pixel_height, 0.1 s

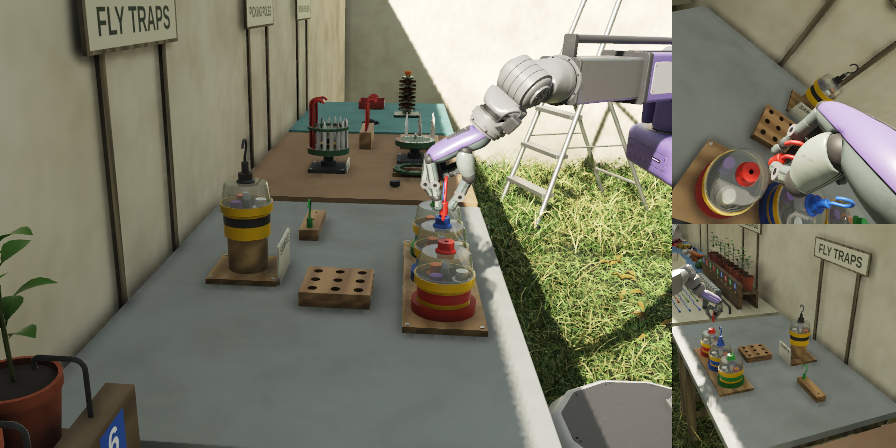R 184 319 1121, 0 100 1, -97 0 23, 5, tips 15 37 121, 23 57 122, 6 57 123, -8 28 64, -17 31 56. Base. Camera 521, 0 30 95, 100 0 0

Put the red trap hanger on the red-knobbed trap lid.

R448207195500500500495t501511496i499495499m500494498r500500499l501500500 B500500500
